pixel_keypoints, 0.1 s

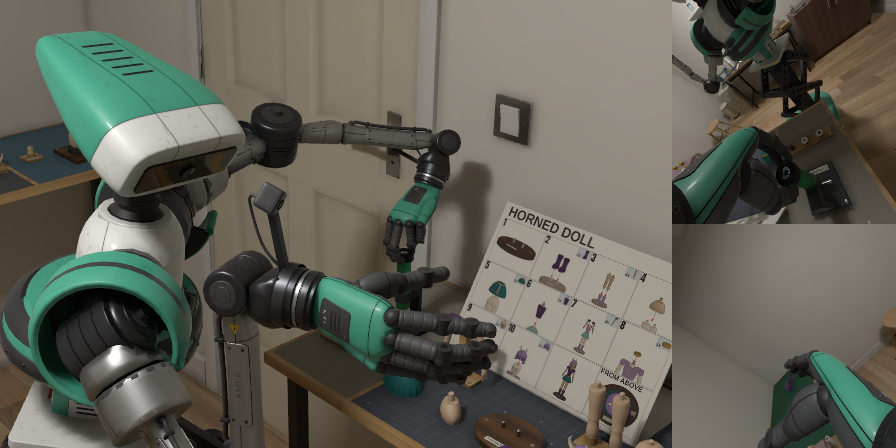R 118 77 954, 97 -8 25, 26 44 -86, 96, tips 15 -12 123, 21 106 124, 4 106 125, -13 107 122, -28 104 102. L 131 55 1916, 1 91 41, 62 -32 71, 30, tips 15 -23 124, 25 -67 126, 6 -68 125, -10 -42 56, -22 -41 51. Base. Camera 1003, 0 -91 -41

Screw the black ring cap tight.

R502636500 L568455500572537498561546503t500500500i500500500r500500500l501500500 B500500500
